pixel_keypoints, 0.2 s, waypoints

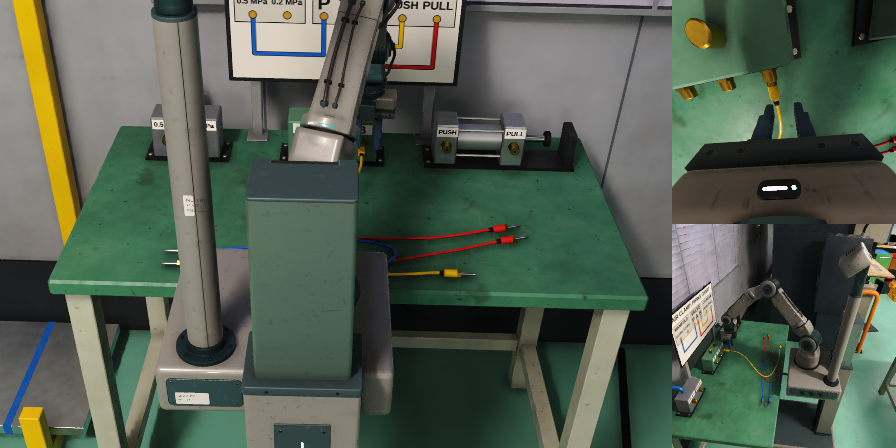R 68 -176 1821, -1 81 59, 99 8 -10, 28. Base. Camera 1008, 2 -81 -58

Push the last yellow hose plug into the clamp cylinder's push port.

R555326453542399458562409449 B500500500
